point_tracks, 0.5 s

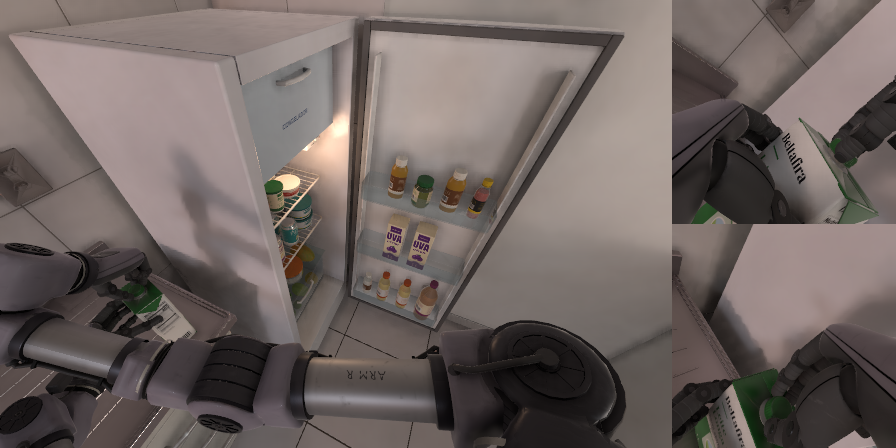R -425 133 543, 1 72 69, -3 -69 72, 20, tips 14 29 124, 22 63 125, 5 64 125, -12 43 56, -28 40 51. L -432 189 582, 55 -49 68, 84 38 -39, 84, tips 15 5 125, 25 -93 125, 5 -94 126, -15 -94 122, -37 -89 109. Base. Camera 1517, 0 -72 -70
0: (94.3, 249.3, 0.461)
1: (126.3, 295.4, 0.529)
2: (136.4, 278.9, 0.558)
3: (0.014, 0.029, 0.124)
4: (0.022, 0.063, 0.125)
5: (0.005, 0.064, 0.125)
6: (-0.012, 0.043, 0.056)
7: (-0.028, 0.040, 0.051)
10: (76.0, 352.1, 0.500)
11: (154.6, 319.9, 0.561)
12: (129.3, 296.0, 0.602)
13: (0.015, 0.005, 0.125)
14: (0.025, -0.093, 0.125)
15: (0.005, -0.094, 0.126)
16: (-0.015, -0.094, 0.122)
17: (-0.037, -0.089, 0.109)
base: (0.000, 0.000, 0.000)

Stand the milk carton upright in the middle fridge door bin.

0: (95.7, 250.7, 0.463)
1: (128.6, 292.9, 0.537)
2: (136.8, 282.9, 0.554)
3: (0.017, 0.046, 0.119)
4: (0.022, 0.057, 0.123)
5: (0.005, 0.055, 0.122)
10: (77.8, 352.7, 0.502)
11: (153.9, 318.6, 0.566)
12: (132.4, 298.3, 0.601)
13: (0.014, -0.025, 0.127)
14: (0.028, -0.076, 0.126)
15: (0.005, -0.085, 0.125)
16: (-0.017, -0.091, 0.122)
17: (-0.039, -0.088, 0.109)
